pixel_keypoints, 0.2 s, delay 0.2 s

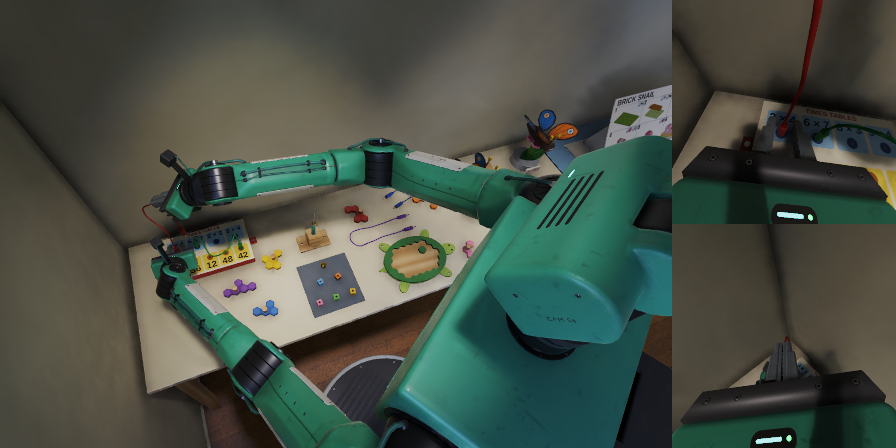R -418 -52 924, -84 14 52, 19 -83 53, 0. L -472 74 1167, -33 -35 88, 93 -27 24, 24. Base. Camera 1108, 6 -53 -85

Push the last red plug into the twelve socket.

R355452500319472498325458502 L338573459
